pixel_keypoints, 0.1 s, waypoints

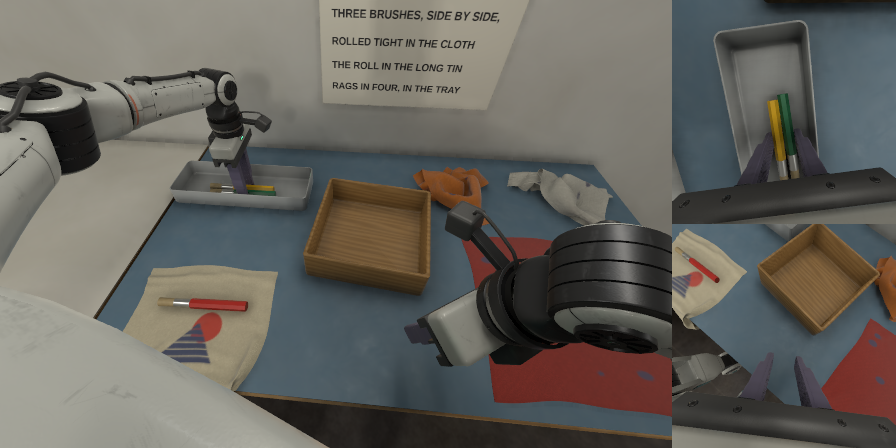R 128 141 416, -15 40 90, 89 -33 30, 39. L -228 -87 763, 0 67 74, -7 74 -67, 38. Base. Head 25 48. Camera 524, 0 -67 -74

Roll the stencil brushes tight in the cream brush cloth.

R642633501575664501608636501 L398389503408458505413439499 B500500500 E501500
